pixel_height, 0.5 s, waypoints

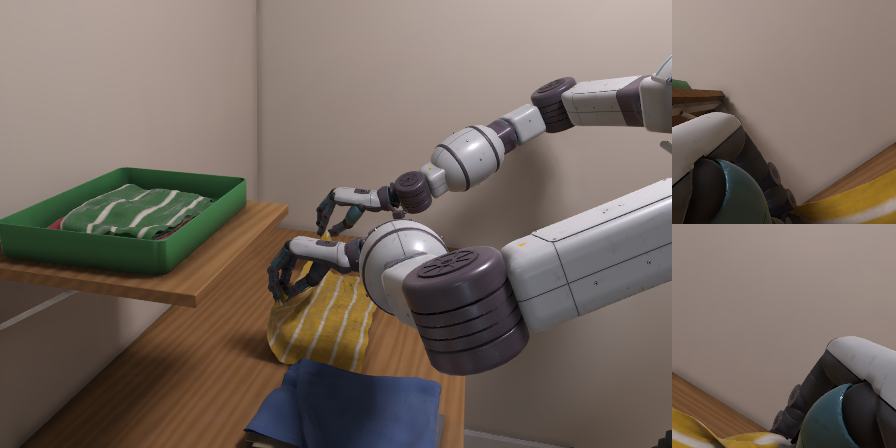R -7 528 1443, -54 83 13, -81 -56 19, 0, tips 20 45 154, 30 64 155, 6 64 155. L -87 523 1068, -54 84 7, 82 54 -19, 0, tips 21 -47 154, 31 -62 155, 6 -61 154. Base. Camera 669, 1 33 94, 100 -4 0

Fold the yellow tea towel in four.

R336237123501498504500t502511497i499491497m500497499 L304300131502498505500t502482494i499511496m500503498 B500500500
